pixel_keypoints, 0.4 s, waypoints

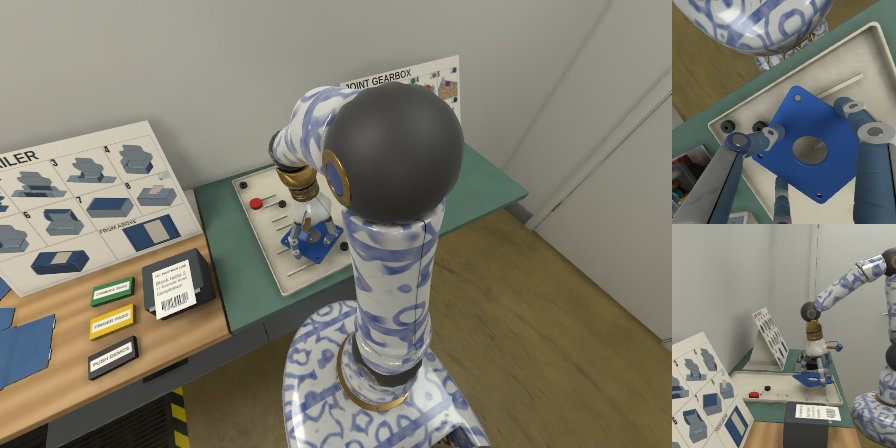R -31 39 656, 21 69 69, -82 -26 51, 88, tips 0 -8 147, 62 34 149, -69 36 146. Base. Camera 613, 0 -60 -80

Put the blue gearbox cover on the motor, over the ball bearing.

R530390445551471439522449451i486497502m512497503
